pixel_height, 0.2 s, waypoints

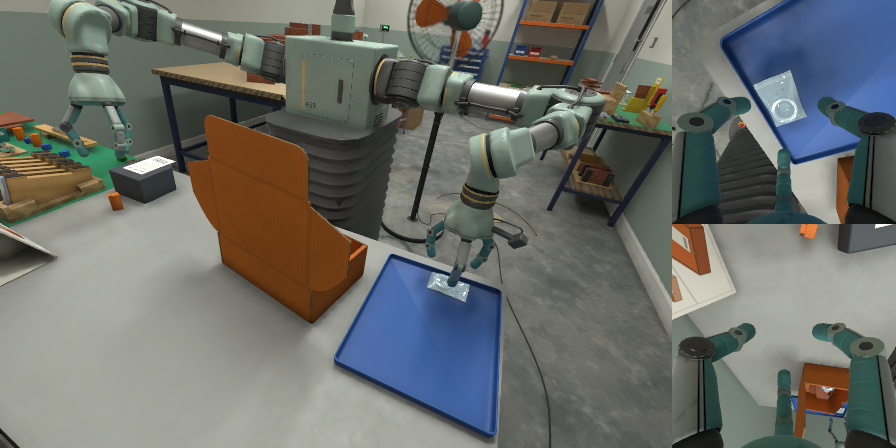R -470 278 662, 7 97 -24, 91 4 42, 73, tips 0 -45 147, 38 22 147, -38 22 147. L 275 409 504, 0 100 1, -32 1 -95, 85, tips 0 51 146, 44 -25 146, -44 -25 146. Base. Camera 476, 4 55 84, 100 -8 0

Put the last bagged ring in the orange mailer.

R108149199500500500501t500500500i500500500m500500500 L452268057500506500506t500503500i503498500m497498500 B500500500
